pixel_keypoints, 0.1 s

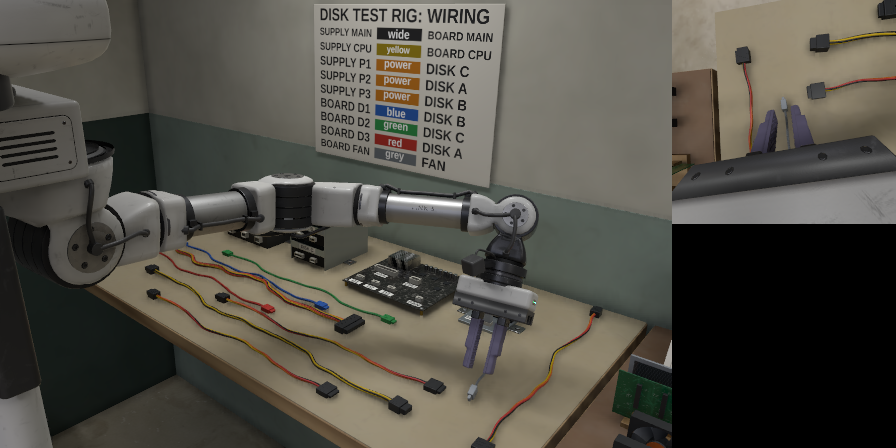R 213 206 896, -27 96 -10, -83 -18 53, 21. Base. Camera 549, 0 -94 -34

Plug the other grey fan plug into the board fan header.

R659602498
